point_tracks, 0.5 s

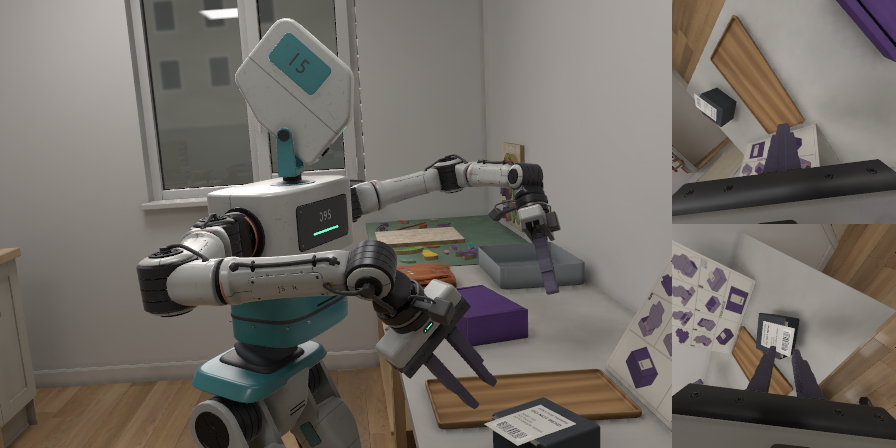R 204 237 906, 61 69 39, -67 71 -21, 30. L 452 133 1313, 10 93 -36, 46 28 84, 0. Base. Camera 559, -7 -98 -17
0: (430.3, 335.7, 0.859)
1: (487.0, 373.7, 0.911)
2: (465.5, 400.5, 0.900)
10: (538.0, 233.3, 1.357)
11: (551.5, 287.7, 1.322)
12: (549.9, 285.8, 1.305)
base: (0.000, 0.000, 0.000)

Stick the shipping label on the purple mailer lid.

0: (418.3, 368.0, 0.859)
1: (483.6, 387.1, 0.913)
2: (466.8, 417.7, 0.907)
10: (538.0, 233.4, 1.357)
11: (551.6, 287.7, 1.322)
12: (549.9, 285.8, 1.305)
